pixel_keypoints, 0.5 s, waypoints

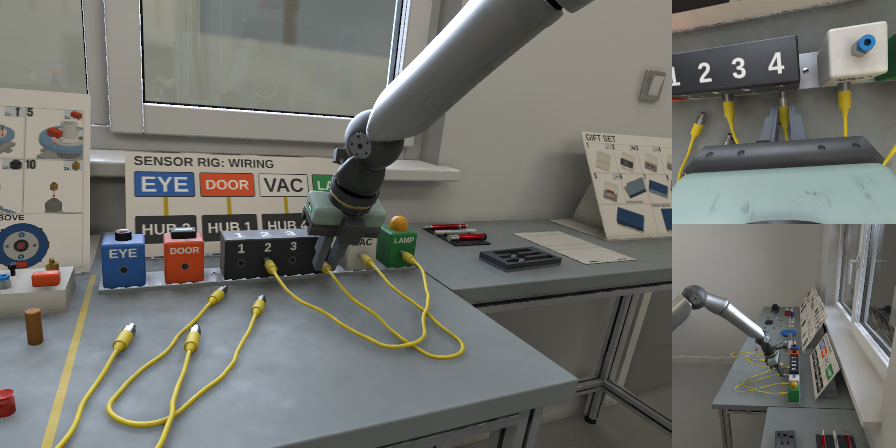R -17 60 706, -30 76 58, 91 5 40, 13. Camera 296, 9 -96 -27

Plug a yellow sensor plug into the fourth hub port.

R506461529478547530490548522
